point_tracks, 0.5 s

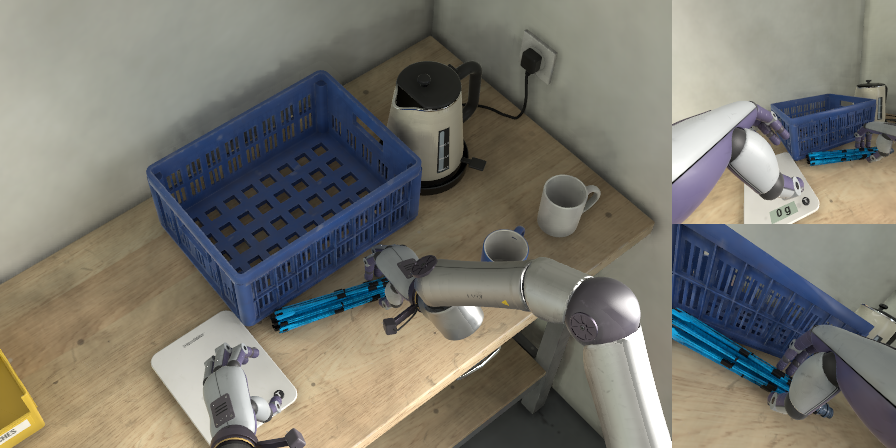R 76 111 1709, -23 36 91, -36 -90 26, 37, tips 17 24 137, 25 76 138, 5 77 137, -14 74 134. L -113 233 1438, 30 -3 95, 52 84 -14, 63, tips 16 -12 137, 26 -91 138, 5 -91 138, -15 -91 134. Camera 1489, -2 -58 -81
0: (397.2, 263.9, 1.600)
1: (383.8, 299.9, 1.701)
2: (372.0, 270.9, 1.716)
3: (0.017, 0.024, 0.137)
4: (0.025, 0.076, 0.138)
5: (0.005, 0.077, 0.137)
6: (-0.014, 0.074, 0.134)
10: (227.0, 394.0, 1.324)
11: (273.9, 402.1, 1.433)
12: (245.6, 354.5, 1.444)
13: (0.016, -0.012, 0.137)
14: (0.026, -0.091, 0.138)
15: (0.005, -0.091, 0.138)
16: (-0.015, -0.091, 0.134)

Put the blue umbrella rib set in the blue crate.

0: (397.1, 264.1, 1.600)
1: (384.6, 302.1, 1.701)
2: (371.1, 269.0, 1.718)
3: (0.018, 0.019, 0.137)
4: (0.025, 0.081, 0.138)
5: (0.005, 0.082, 0.138)
6: (-0.014, 0.079, 0.134)
10: (227.0, 394.0, 1.324)
11: (273.9, 402.1, 1.433)
12: (245.5, 354.5, 1.444)
13: (0.017, -0.011, 0.137)
15: (0.005, -0.092, 0.138)
16: (-0.016, -0.092, 0.134)
